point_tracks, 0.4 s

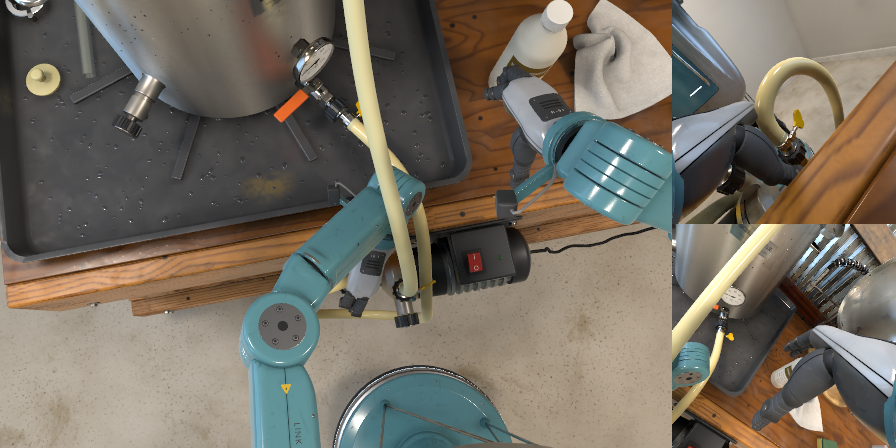R 206 -107 698, 0 18 98, -18 -97 18, 96, tips 15 -12 123, 21 106 124, 4 106 125. L 25 103 999, -18 27 95, 11 -95 29, 48, tips 15 -15 124, 24 -79 125, 6 -78 125. Camera 1783, 0 -18 -98
0: (539.3, 96.0, 0.580)
1: (516.4, 180.7, 0.688)
2: (493.8, 90.8, 0.709)
3: (0.015, -0.012, 0.123)
4: (0.021, 0.106, 0.124)
5: (0.004, 0.106, 0.125)
10: (365.7, 269.0, 0.885)
11: (351.7, 263.2, 1.009)
12: (347.6, 301.5, 0.989)
13: (0.015, -0.015, 0.124)
14: (0.024, -0.079, 0.125)
15: (0.006, -0.078, 0.125)

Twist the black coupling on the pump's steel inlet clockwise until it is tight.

0: (538.8, 96.2, 0.580)
1: (516.1, 180.9, 0.688)
2: (493.5, 91.0, 0.709)
10: (364.8, 268.6, 0.884)
11: (346.6, 262.8, 1.007)
12: (350.2, 301.7, 0.989)
13: (0.015, -0.015, 0.125)
14: (0.023, -0.079, 0.126)
